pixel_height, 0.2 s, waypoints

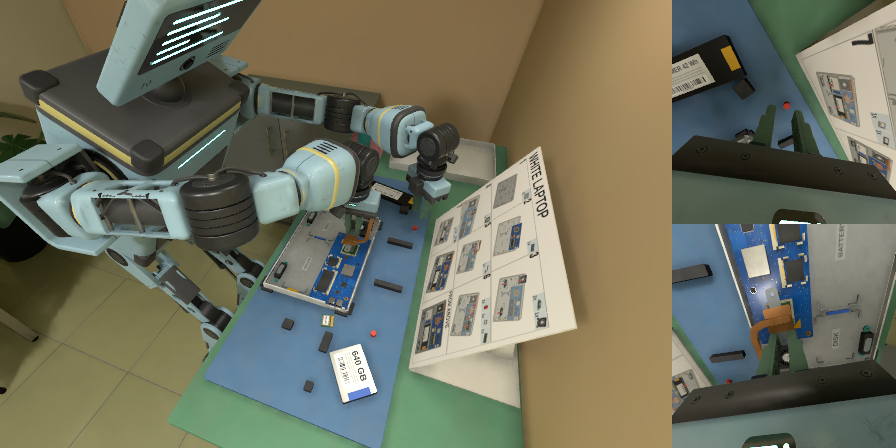R 47 579 559, 0 100 0, -96 0 27, 12. L 230 575 630, 0 100 0, 43 0 -90, 24. Base. Camera 646, 0 71 71, 100 -1 0

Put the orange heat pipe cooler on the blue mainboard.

R353231054500506500495 L419210070 B500500500
